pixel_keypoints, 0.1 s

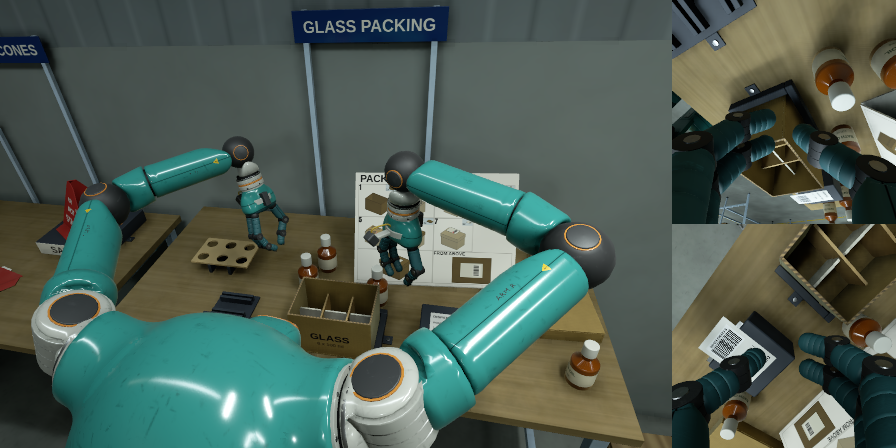R 133 100 906, 5 82 57, -53 -46 71, 25, tips 0 -23 146, 12 19 146, -12 19 146. L -149 45 1084, 32 89 32, 68 -45 58, 13, tips 0 15 145, 12 -14 147, -12 -14 147. Base. Camera 1681, -6 -82 -57

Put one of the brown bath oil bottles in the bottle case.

R593504509599585504580562513t500495500i500507500m500507500 L421459500445520502433531498t500500500i500500500m500500500
